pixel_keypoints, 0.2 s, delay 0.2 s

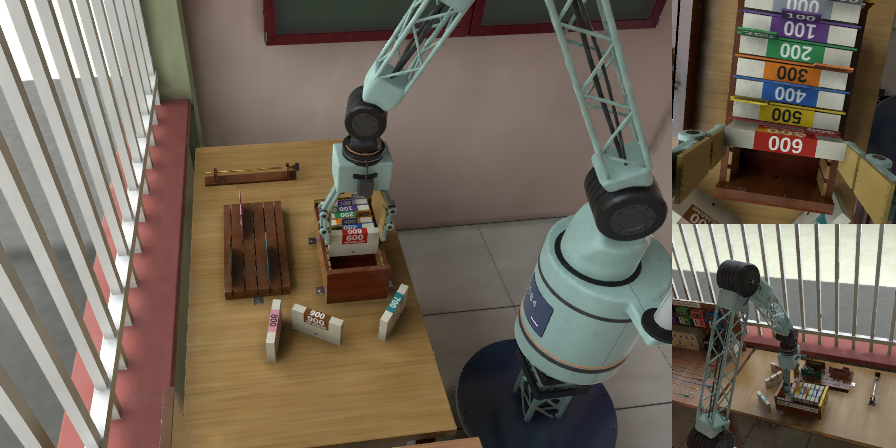R 46 23 1436, -5 73 69, 99 -7 14, 120. Base. Camera 1156, 2 -72 -69

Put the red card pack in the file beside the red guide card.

R519470513489528513544521511 B500500500
